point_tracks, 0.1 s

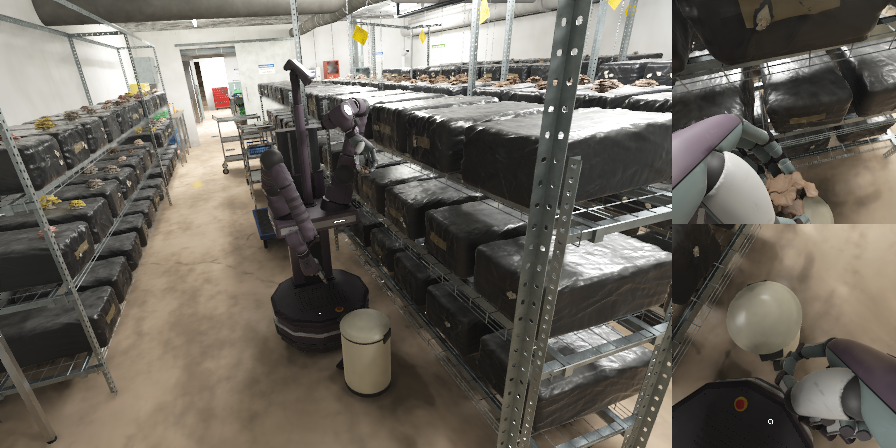R -88 224 1831, 19 32 93, 37 86 -37, 0, tips 35 89 106, 29 117 140, 5 32 68, -8 30 61, -21 31 56. L 122 -232 1570, -1 100 -8, -87 -4 -49, 41, tips 15 -12 139, 21 -68 140, 4 -69 141, -13 -63 136, -27 -65 121. Camera 1547, -8 -92 -39
0: (311.0, 263.3, 1.719)
1: (316.4, 266.7, 1.835)
2: (317.8, 270.3, 1.827)
3: (0.035, 0.089, 0.106)
4: (0.029, 0.117, 0.140)
5: (0.005, 0.032, 0.068)
6: (-0.008, 0.030, 0.061)
7: (-0.021, 0.031, 0.056)
10: (364.0, 140.2, 1.579)
11: (357.9, 167.3, 1.555)
12: (370.0, 169.0, 1.585)
13: (0.015, -0.012, 0.139)
14: (0.021, -0.068, 0.140)
15: (0.004, -0.069, 0.141)
16: (-0.013, -0.063, 0.136)
17: (-0.027, -0.065, 0.121)

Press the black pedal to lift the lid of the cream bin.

0: (311.4, 268.1, 1.730)
1: (316.8, 271.2, 1.845)
2: (318.2, 274.8, 1.838)
3: (0.035, 0.090, 0.105)
4: (0.029, 0.118, 0.140)
5: (0.006, 0.031, 0.068)
7: (-0.022, 0.030, 0.056)
10: (364.2, 146.3, 1.589)
11: (359.6, 173.5, 1.569)
12: (368.7, 174.6, 1.591)
13: (0.015, -0.019, 0.138)
14: (0.021, -0.063, 0.139)
15: (0.005, -0.065, 0.140)
16: (-0.013, -0.062, 0.136)
17: (-0.028, -0.065, 0.121)
